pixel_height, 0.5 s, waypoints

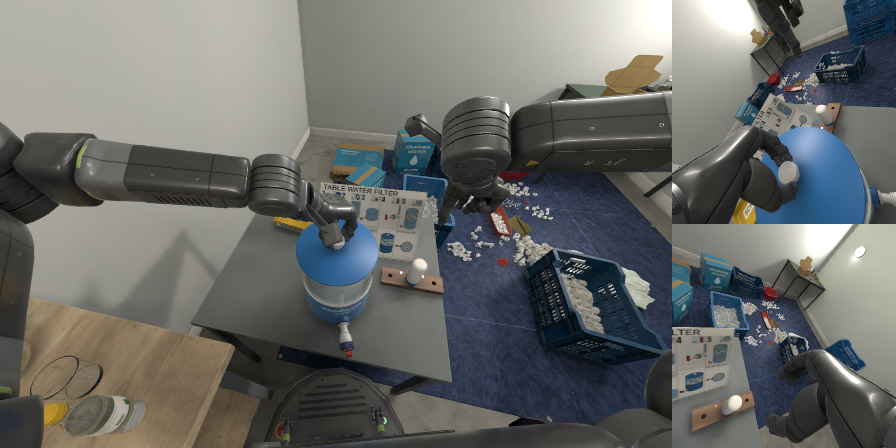R 241 329 315, 0 100 0, 84 0 55, 50, tips 15 15 124, 24 79 125, 6 79 125, -10 40 66, -22 39 60. L 5 399 300, 0 100 0, -76 0 -65, 26, tips 15 -25 124, 24 -66 126, 7 -67 125, -10 -40 59, -21 -40 54. Base. Head -4 46. Camera 694, 0 76 65, 100 0 0

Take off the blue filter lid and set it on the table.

R452214359500545500499t500500500i500500500m500500500r500500500l501500500 L319226334500510500485t501488497i499507498m500505498r499498497l500499498
